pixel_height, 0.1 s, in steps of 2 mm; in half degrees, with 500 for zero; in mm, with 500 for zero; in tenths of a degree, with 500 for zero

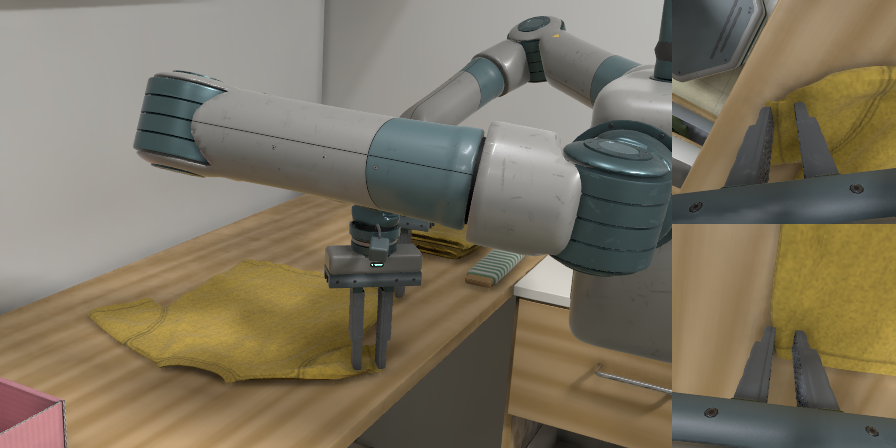R 117 557 1463, 0 100 1, -92 0 39, 20. L 67 556 1173, 0 100 1, -99 0 -17, 24. Base. Camera 1372, 1 29 96, 100 -4 0

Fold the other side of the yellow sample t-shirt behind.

R389288406500500500496 L365358407500500500494
